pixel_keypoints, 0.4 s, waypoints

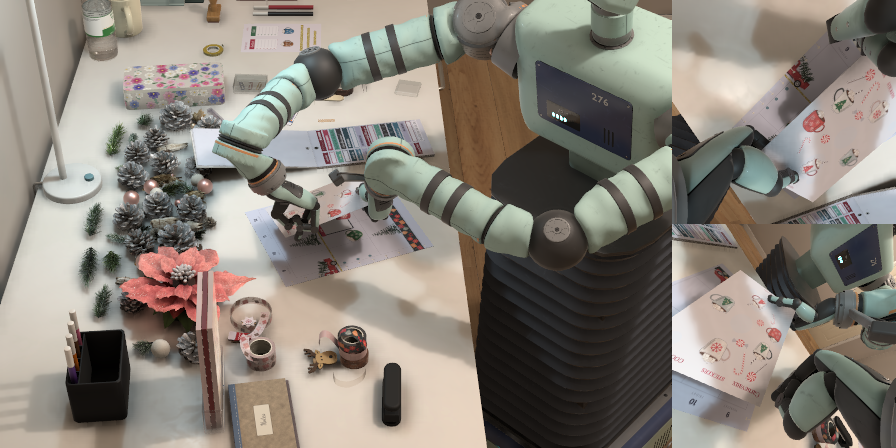R -64 21 1874, -5 86 51, 100 3 6, 0, tips 18 37 68, 15 39 104, 5 37 63. L 44 -52 1959, -34 -28 90, -32 -86 -39, 0, tips 13 -34 104, 18 -40 105, 3 -42 104. Camera 1300, 0 -77 -64

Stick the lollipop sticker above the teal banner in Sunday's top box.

R466430502457524502469524502t500500500i500500500m500500500 L550481500522447500526462500t508466479i496527482m501510494
